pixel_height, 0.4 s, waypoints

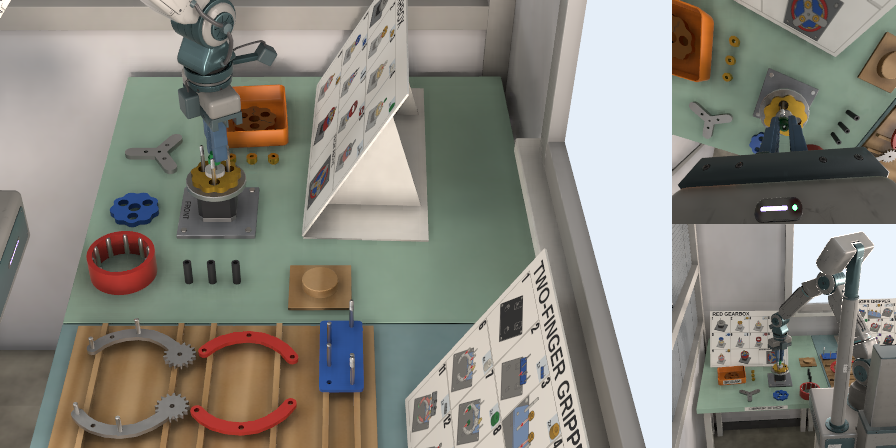R -180 986 1355, 1 100 1, 46 0 -89, 12. Base. Camera 1104, 0 64 77, 100 0 0

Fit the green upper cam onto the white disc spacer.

R216154108500500500496 B500500500
